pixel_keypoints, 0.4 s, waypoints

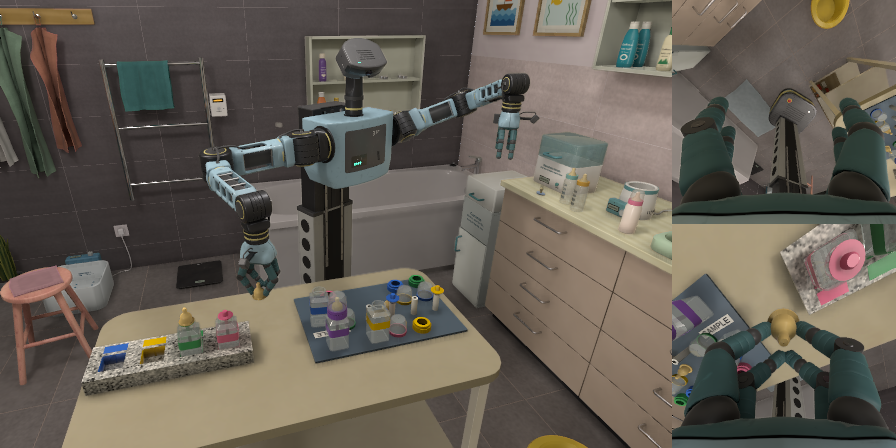R -189 158 1069, 1 90 43, -97 -9 20, 20, tips 18 -18 131, 19 18 131, -19 7 130, -19 -4 130. L 584 -255 1461, 0 91 42, -30 40 -86, 112, tips 19 66 131, 19 -66 131, -19 -66 131, -19 66 131. Base. Camera 757, 0 -91 -42

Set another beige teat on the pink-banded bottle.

R387543465398609467388607464t500508498i500487495m500489495r500511494 L672337500 B500500500
